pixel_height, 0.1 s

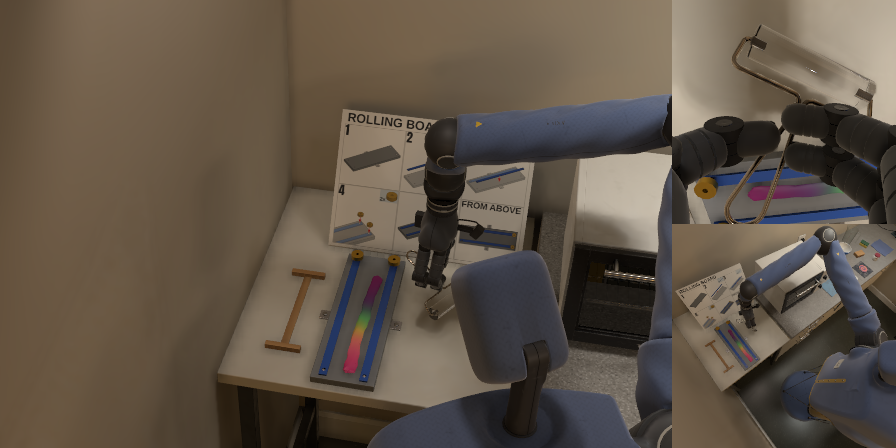R 197 1435 1588, -2 100 -1, -39 -2 -92, 1, tips 0 -14 159, 15 8 158, -15 12 161. Base. Camera 1527, 0 63 78, 100 0 0

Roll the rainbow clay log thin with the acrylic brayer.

R418284093499524500499t500503498i500500500m500495497 B500500500
